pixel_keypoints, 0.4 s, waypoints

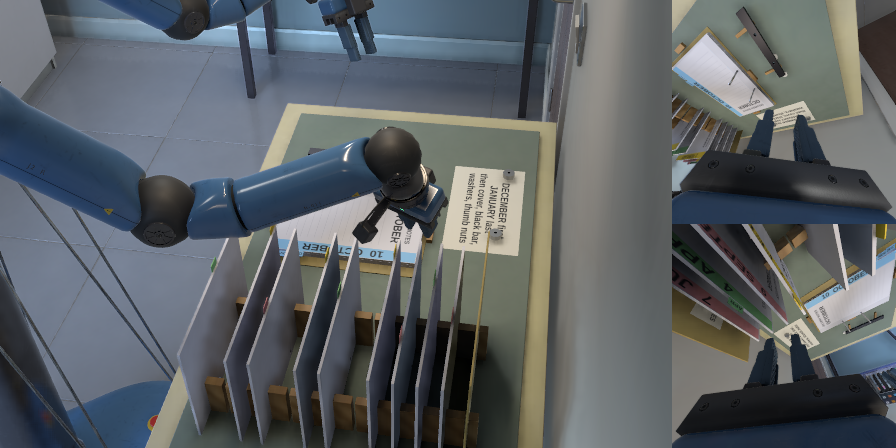R 130 -2 1371, 25 39 89, -82 -41 41, 22. L 53 -347 1800, 34 88 32, 78 -46 43, 30. Base. Camera 1214, -6 -73 -68

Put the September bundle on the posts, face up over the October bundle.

R566531453586577463558572456 B500500500
